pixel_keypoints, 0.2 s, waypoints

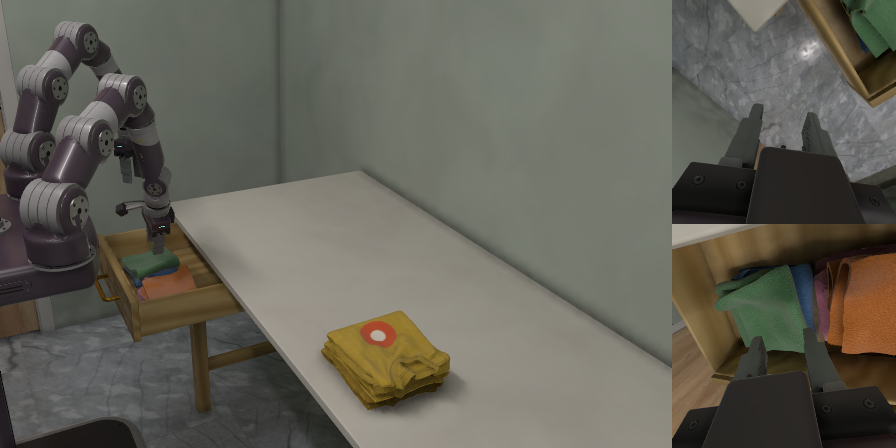R -493 53 1915, -20 73 66, 46 66 -59, 42. L -608 -144 2110, -3 91 42, -38 37 -85, 45. Base. Camera 1648, 3 -91 -42

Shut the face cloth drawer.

R321472496316509496323532496 L294370500 B500500500
